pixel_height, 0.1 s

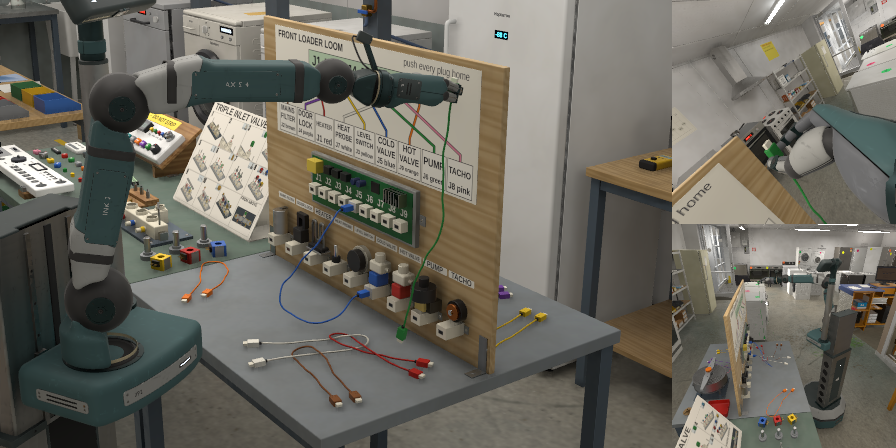R 204 384 1813, 57 27 77, 81 -1 -59, 5, tips 17 32 125, 18 60 126, 6 45 63. Base. Camera 995, 0 33 94, 100 1 0

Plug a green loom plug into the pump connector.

R455093611503504497495t503519494i501481493m500500500 B500500500
